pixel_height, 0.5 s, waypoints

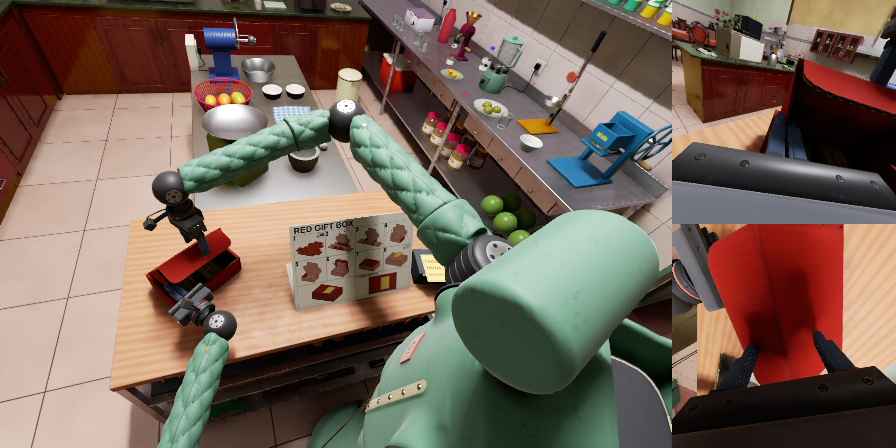R -315 816 585, 14 98 -11, -78 18 60, 78. L -377 890 482, -83 4 56, 56 -6 83, 2. Base. Camera 1006, 10 75 66, 99 -13 0

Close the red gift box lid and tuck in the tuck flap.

R197247175501500500499 L168285118499499498521 B500500500
